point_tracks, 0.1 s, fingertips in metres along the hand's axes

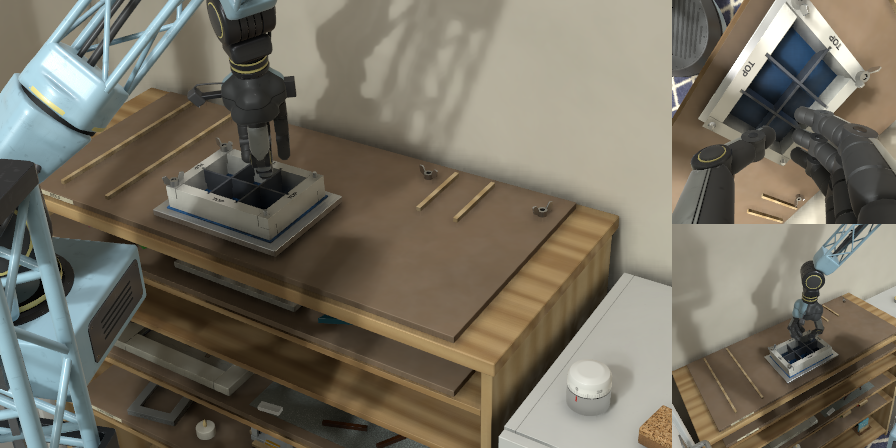R -116 -108 1832, 8 74 67, -4 -67 74, 20, tips 0 -23 175, 30 22 178, 0 21 178, -30 21 178. Camera 1010, -6 -84 -54
0: (254.3, 97.6, 1.751)
1: (264.0, 164.9, 1.817)
2: (264.1, 149.4, 1.847)
3 thumb: (0.000, -0.023, 0.175)
4 index: (0.030, 0.022, 0.178)
5 middle: (0.000, 0.021, 0.178)
6 ring: (-0.030, 0.021, 0.178)

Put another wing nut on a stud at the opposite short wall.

0: (294.1, 99.1, 1.745)
1: (303.1, 165.5, 1.813)
2: (300.9, 151.9, 1.839)
3 thumb: (0.000, -0.019, 0.174)
4 index: (0.030, 0.019, 0.177)
5 middle: (0.000, 0.018, 0.177)
6 ring: (-0.030, 0.018, 0.177)
